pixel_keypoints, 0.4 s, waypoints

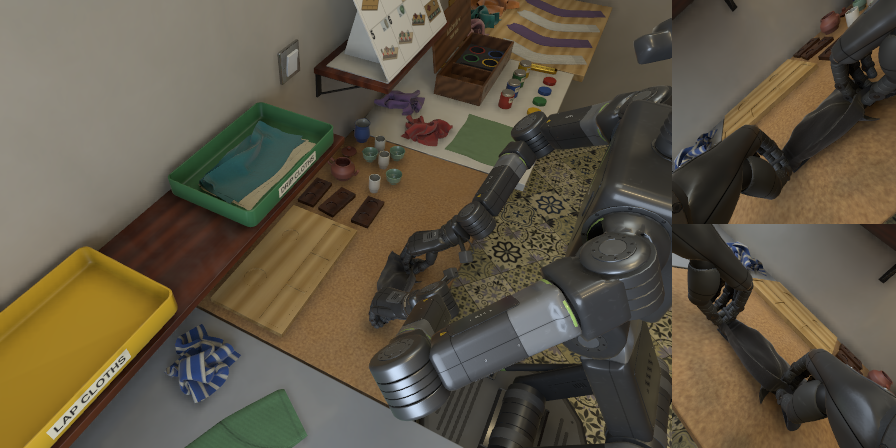R 208 122 1302, -10 72 69, -98 -19 6, 0, tips 17 47 120, 18 61 126, 4 58 125, -13 53 122, -28 55 109. L 128 226 1204, -3 64 77, 79 49 -38, 0, tips 16 -47 121, 16 -60 126, 4 -54 124, -13 -51 122, -28 -52 110. Base. Camera 1047, 0 -70 -72

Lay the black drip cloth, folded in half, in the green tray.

R588509485581559486574556487t503522488i502477491m501491496r500499500l500499500 L557585484555630485548623485t504476487i504524490m501507497r500500500l500500500 B500500500
